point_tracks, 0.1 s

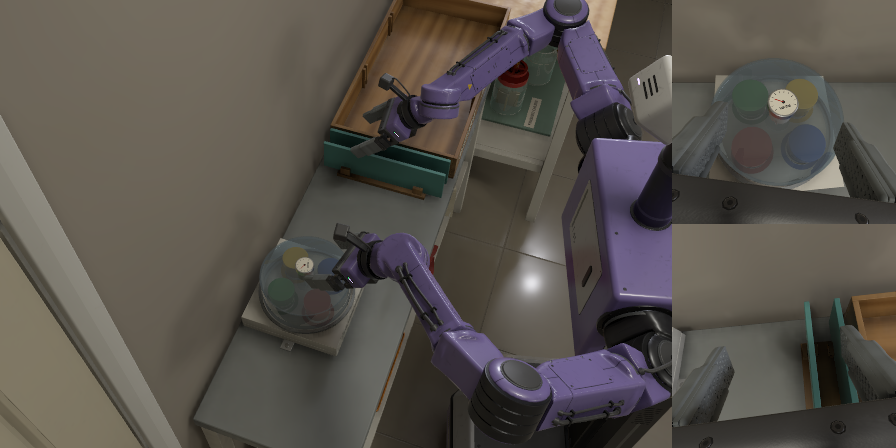R 63 -198 1618, -70 23 68, 27 -79 55, 94. L -16 72 1411, -62 6 78, 53 -69 48, 94. Camera 1395, -1 -58 -82
0: (405.4, 114.7, 1.537)
1: (357.1, 152.1, 1.587)
2: (370.1, 114.6, 1.650)
10: (368.2, 259.3, 1.317)
11: (342.6, 239.9, 1.438)
12: (310.6, 282.6, 1.383)

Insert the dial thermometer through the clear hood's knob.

0: (405.3, 114.7, 1.537)
1: (357.1, 152.0, 1.587)
2: (370.1, 114.6, 1.650)
10: (386.9, 260.4, 1.283)
11: (359.2, 240.6, 1.404)
12: (327.0, 284.4, 1.349)
